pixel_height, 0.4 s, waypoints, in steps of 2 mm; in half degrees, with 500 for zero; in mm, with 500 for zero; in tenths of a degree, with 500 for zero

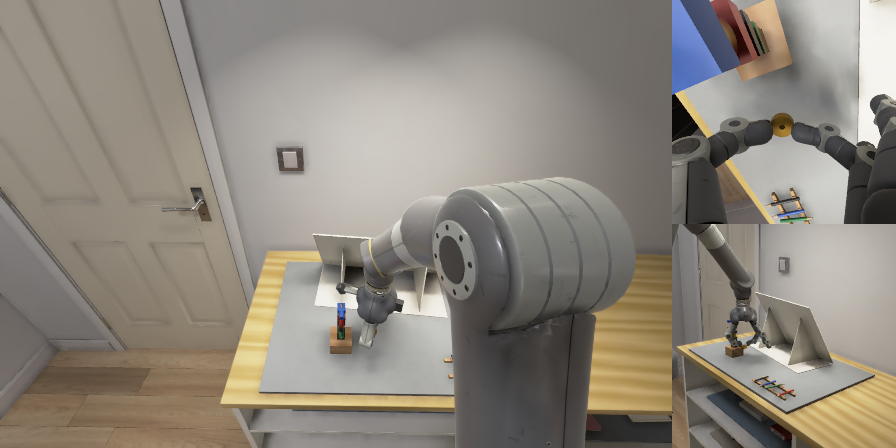R 100 691 454, 1 100 2, 38 -2 92, 18, tips 0 -23 158, 30 100 174, 0 18 160, -30 101 173. Base. Camera 1574, 0 59 81, 100 0 0

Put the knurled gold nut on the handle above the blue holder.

R372318466500441500485t500504498i500500500m500495498r500500500 B500500500
